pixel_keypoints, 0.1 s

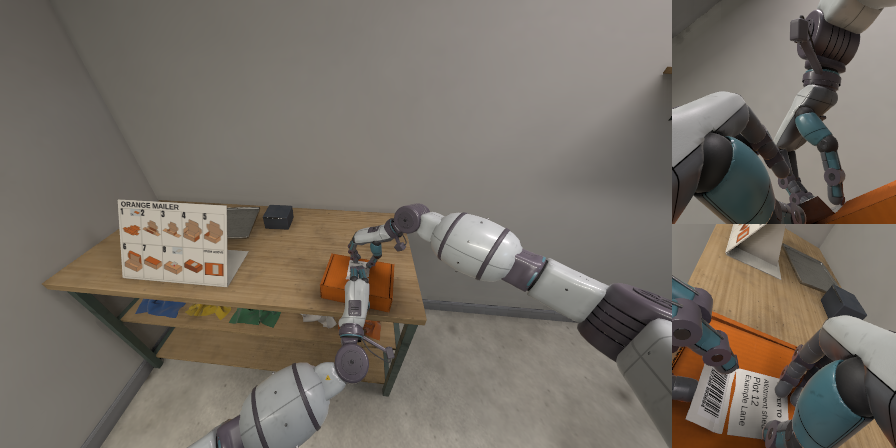R 99 132 818, -5 80 60, -88 -32 35, 29, tips 25 35 153, 30 84 154, 6 84 154. L 75 171 730, 10 -26 96, 4 96 26, 20, tips 22 -27 154, 23 -81 154, 8 -54 93. Base. Head 5 37. Camera 1534, 0 -80 -60

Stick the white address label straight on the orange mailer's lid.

R532517505534560504519550508t493497500i500501500m500501500 L521615480521588482521575485t498493498i500500500m500500500 B500500500
